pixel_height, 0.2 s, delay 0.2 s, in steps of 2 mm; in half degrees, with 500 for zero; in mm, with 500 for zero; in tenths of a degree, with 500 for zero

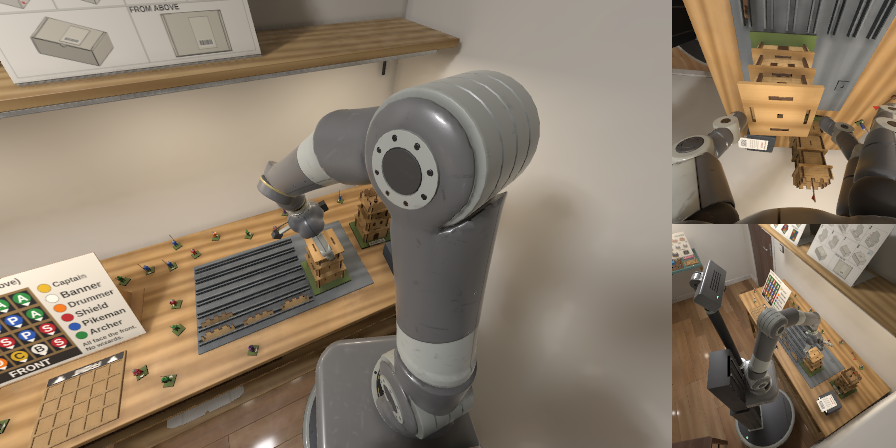R -44 612 447, 28 95 14, -42 -1 91, 99, tips 0 -63 176, 30 122 160, 0 59 178, -30 125 157. Base. Camera 1646, 0 77 64, 100 0 0

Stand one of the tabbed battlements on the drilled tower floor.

R320236525500500501497t500502501i500504497m500499500r500500500 B500500500
